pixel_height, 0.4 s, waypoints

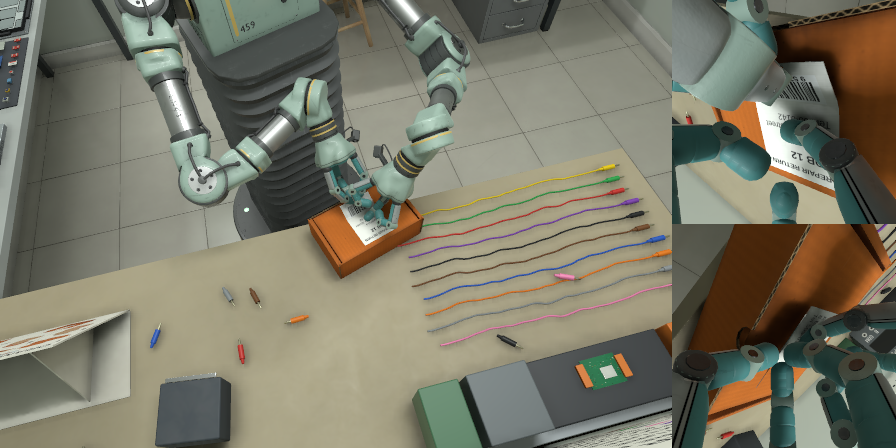R -18 845 544, 35 73 -59, 37 -68 -63, 5, tips 0 -13 144, 9 3 144, -9 3 145. L 15 854 498, -51 82 -26, 49 52 69, 12, tips 0 6 149, 16 -10 108, -16 -9 108. Base. Camera 944, -6 87 49, 100 7 0

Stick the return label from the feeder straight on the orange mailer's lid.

R350192106503500502509t500498502i504503501m496503501 L367216082501500499507t500511504i500500500m500500500 B500500500
